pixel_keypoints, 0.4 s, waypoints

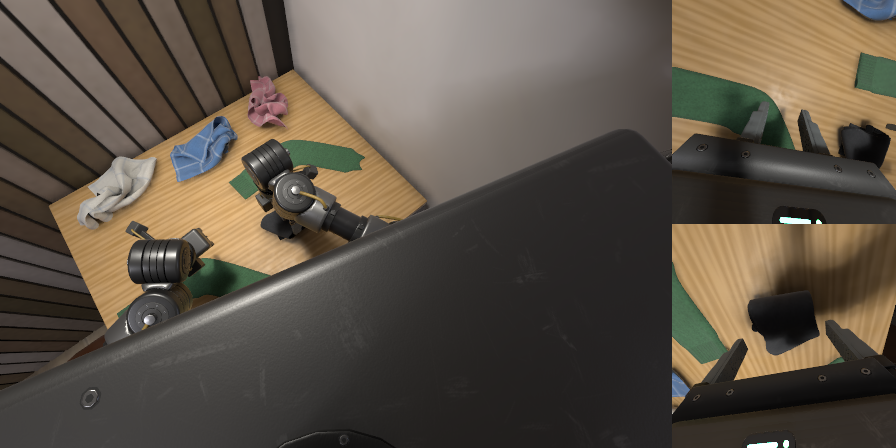R -134 -30 746, -3 39 92, 62 73 -29, 110. L -328 61 683, -21 0 98, 75 -64 16, 42. Base. Head -24 68. Camera 1572, 0 -38 -93

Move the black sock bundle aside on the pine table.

R442450525436458521464512522 B500500500
